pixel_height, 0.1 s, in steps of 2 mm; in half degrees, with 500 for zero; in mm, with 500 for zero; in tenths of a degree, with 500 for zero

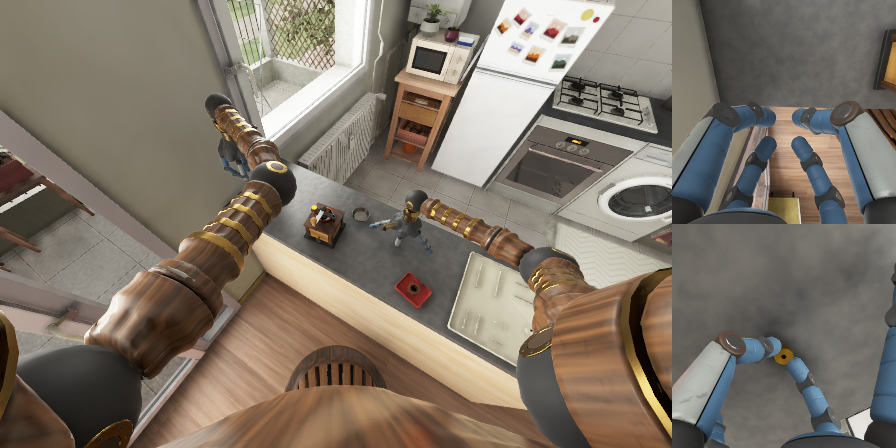R 295 947 551, 0 100 0, 48 0 88, 18, tips 0 -19 178, 141 0 162, 0 19 178, -141 0 162. L -374 694 729, 0 100 0, 97 0 26, 34, tips 0 27 178, 27 0 178, 0 -27 179, -27 0 179. Base. Camera 1866, 0 83 56, 100 0 0

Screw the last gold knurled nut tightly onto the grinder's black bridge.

R399237470500500500485t500508496i492500506m500489494r508500506 L246172586500500500500t500500500i500500500m500499500r499500500 B500500500
